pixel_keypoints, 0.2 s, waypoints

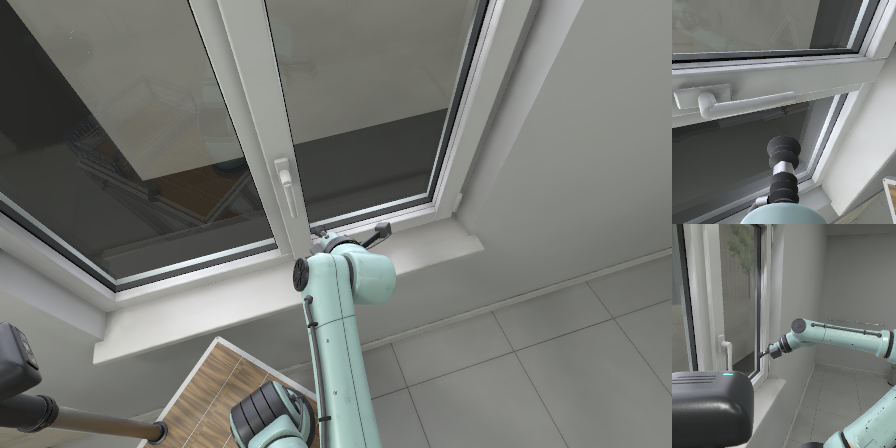R -33 13 725, -39 -36 85, 50 69 52, 40. Camera 1987, -5 -56 -83

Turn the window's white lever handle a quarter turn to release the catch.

R491542547462487535476516537
